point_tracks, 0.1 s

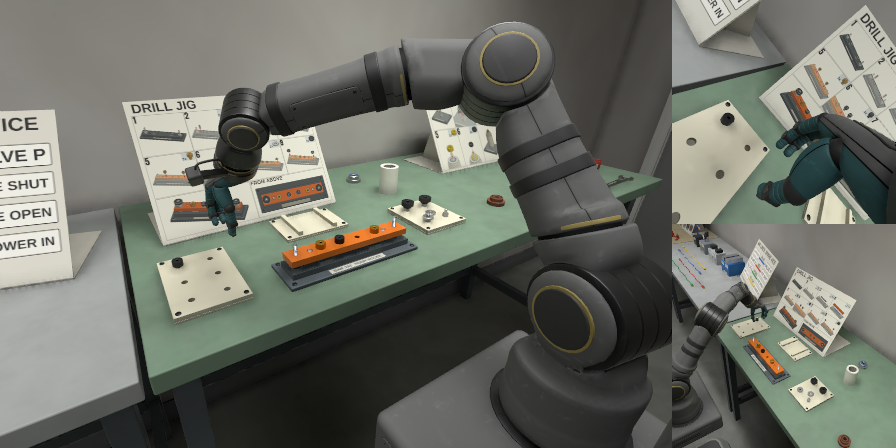R -192 0 629, 1 90 43, -61 -34 72, 43, tips 12 11 105, 20 67 106, 5 67 105. Base. Camera 369, 0 -90 -44
0: (213.6, 154.8, 0.578)
1: (231.4, 229.4, 0.607)
2: (217.1, 217.0, 0.652)
3: (0.012, 0.011, 0.105)
4: (0.020, 0.067, 0.106)
5: (0.005, 0.067, 0.105)
base: (0.000, 0.000, 0.000)

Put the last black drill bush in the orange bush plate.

0: (172.7, 160.2, 0.572)
1: (192.9, 234.9, 0.603)
2: (179.9, 222.1, 0.647)
